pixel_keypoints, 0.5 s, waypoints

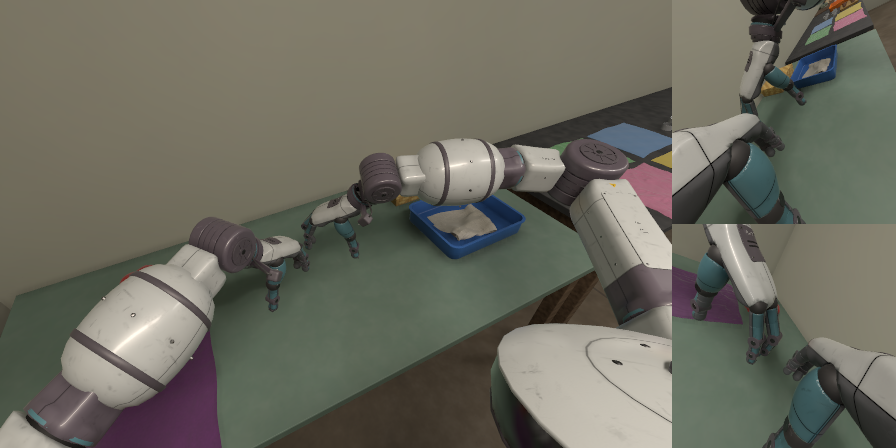R -11 61 848, 5 76 65, -93 -20 31, 108, tips 21 -6 153, 30 122 155, 6 122 155. L -113 140 760, 5 76 64, -43 60 -68, 109, tips 21 7 153, 30 -123 155, 6 -122 155. Base. Camera 773, -5 -76 -65

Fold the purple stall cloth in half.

R441534422469604412432568446t500500500i500500500m500501500 L354596416361686417384613432t500500500i500500500m500500500 B500500500
